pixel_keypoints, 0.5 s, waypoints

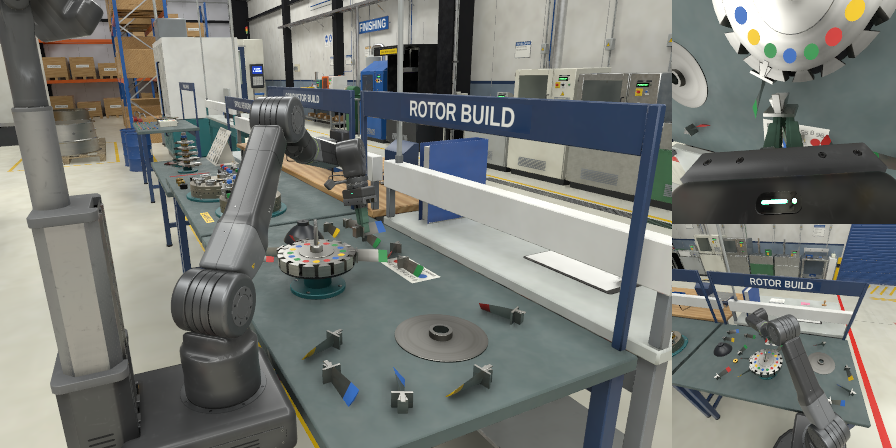R 83 14 1439, 16 98 8, -49 1 87, 5. Base. Camera 593, -3 -96 -29

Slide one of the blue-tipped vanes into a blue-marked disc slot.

R514454496521515497519515493 B500500500
